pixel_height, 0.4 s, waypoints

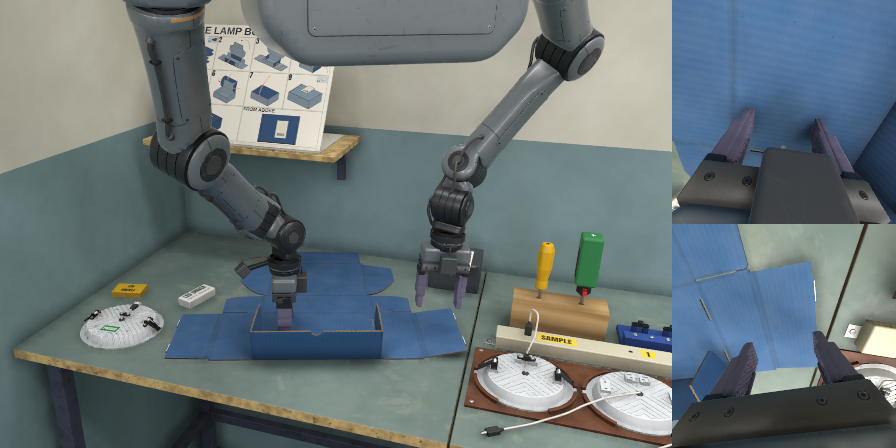R 217 603 1132, -6 100 -1, 100 6 2, 70. L -101 672 1154, 0 100 0, 3 0 -100, 72. Base. Camera 687, 0 36 93, 100 -1 0

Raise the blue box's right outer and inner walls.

R446325022500500500500 L285325007501500500499 B500500500
